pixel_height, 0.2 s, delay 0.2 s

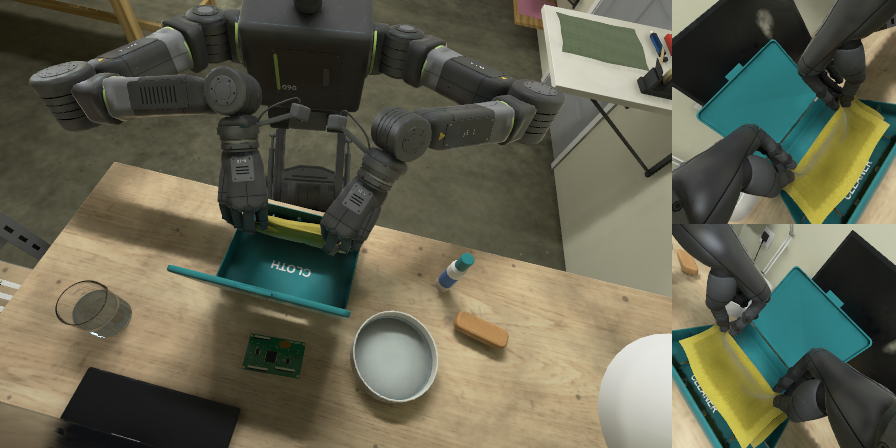R -97 545 313, 2 99 -14, 15 -14 -98, 0, tips 14 37 125, 21 52 126, 1 51 125, -12 47 122, -27 49 109. L 39 547 279, -8 99 -11, 57 14 81, 0, tips 15 -38 125, 24 -49 125, 7 -51 126, -10 -43 56, -22 -41 51. Base. Camera 636, 7 86 50, 100 -8 0

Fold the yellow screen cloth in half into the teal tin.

R252247063496500500500t507545474i497473486m503489494l500500500 L327266062496500502501t507457474i492522488m497522486r500500500l500500500
